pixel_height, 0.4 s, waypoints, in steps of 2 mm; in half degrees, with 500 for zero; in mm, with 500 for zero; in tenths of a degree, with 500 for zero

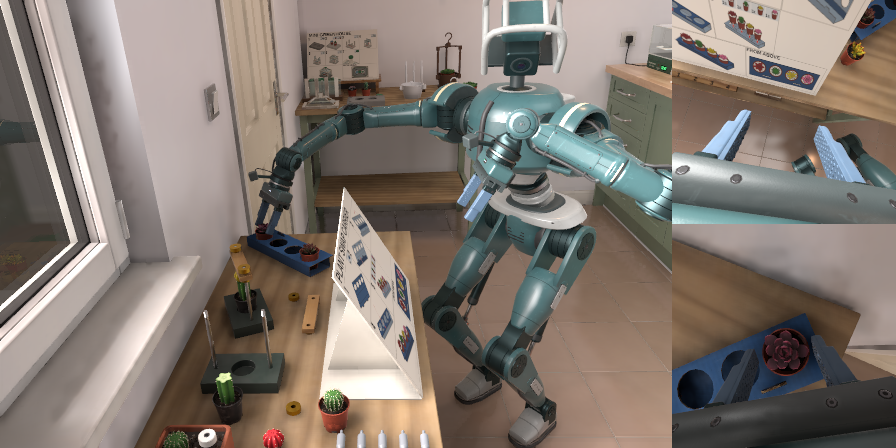R -250 651 1440, -41 88 -25, -54 -1 84, 63. L 259 470 1081, -50 87 2, 4 0 100, 75. Base. Camera 1475, -2 41 91, 100 6 0

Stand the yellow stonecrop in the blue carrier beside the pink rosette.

R270205443500500500511 L467206503 B500500500
